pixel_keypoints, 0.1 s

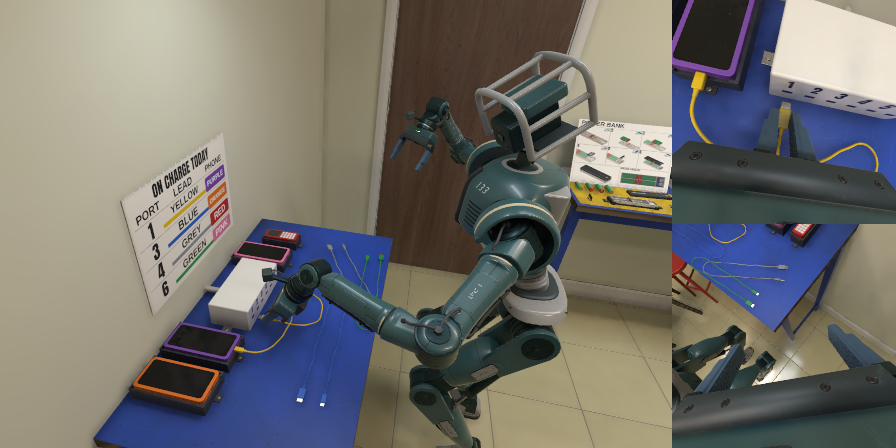R 242 -215 1370, -49 86 13, -60 -44 67, 110. L -174 236 1018, -61 59 53, 23 -51 83, 15. Base. Camera 782, 4 -85 -52

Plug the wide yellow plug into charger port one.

L457601501431631494429639506 B500500500
